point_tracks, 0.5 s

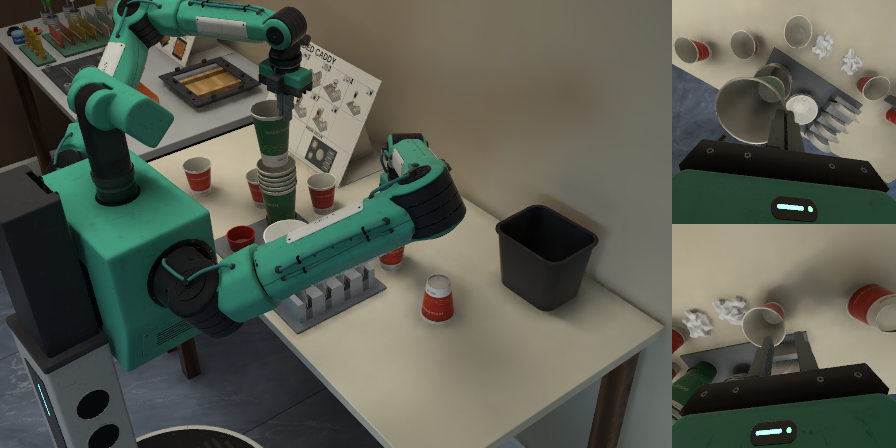R 138 7 1777, -2 74 67, 50 59 -64, 30. L -111 -240 1794, -4 77 64, 82 39 -42, 2. Camera 1191, -5 -81 -59
0: (402.3, 183.7, 1.696)
1: (391.9, 219.5, 1.793)
2: (404.3, 233.0, 1.761)
10: (284.3, 65.8, 1.717)
11: (288.5, 115.9, 1.789)
12: (280.7, 112.7, 1.798)

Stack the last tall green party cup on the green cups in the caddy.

0: (402.8, 195.5, 1.720)
1: (392.5, 230.0, 1.816)
2: (404.8, 243.5, 1.785)
10: (286.9, 104.2, 1.769)
11: (291.2, 150.8, 1.843)
12: (284.2, 147.8, 1.852)
